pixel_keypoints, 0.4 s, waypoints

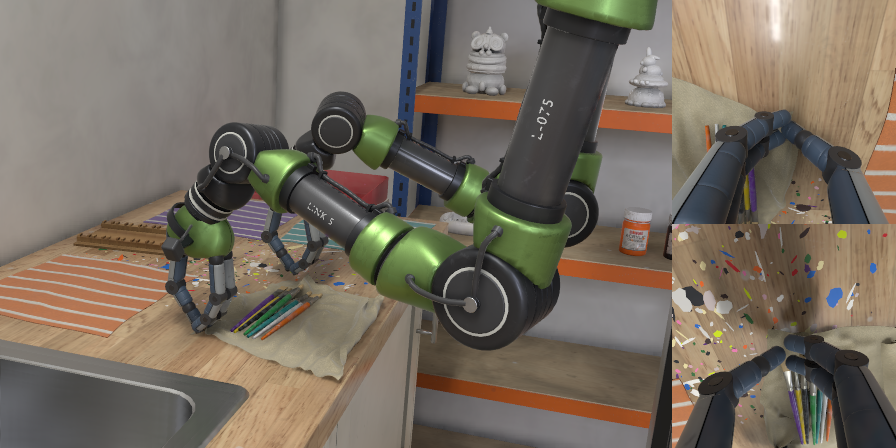R -66 61 1206, -2 97 26, 91 13 -39, 0, tips 0 -7 143, 12 9 144, -12 8 144. L -177 122 1022, -3 97 26, -93 -13 35, 0, tips 0 6 146, 12 -2 148, -12 -4 148. Base. Camera 1330, 5 -96 -27

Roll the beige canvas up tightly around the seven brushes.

R458454502449564504465568501t500494503i500503503m500504502 Lt500482491i500515492m500516493
